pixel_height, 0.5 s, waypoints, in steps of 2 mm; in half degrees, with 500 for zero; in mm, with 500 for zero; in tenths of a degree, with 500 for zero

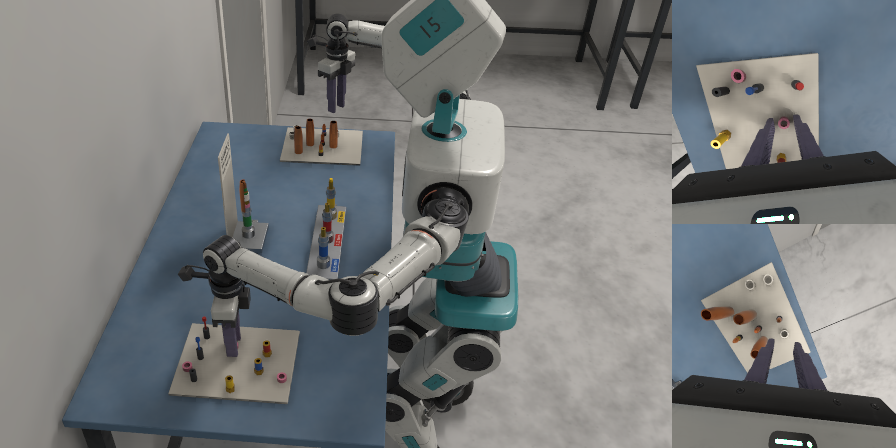R 12 1048 1923, 0 100 0, 60 0 80, 36. L -214 1146 1019, 0 100 0, 3 0 100, 36. Base. Camera 2008, 1 62 78, 100 -1 0

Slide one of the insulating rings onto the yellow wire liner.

L235337434500500500475 B500500500
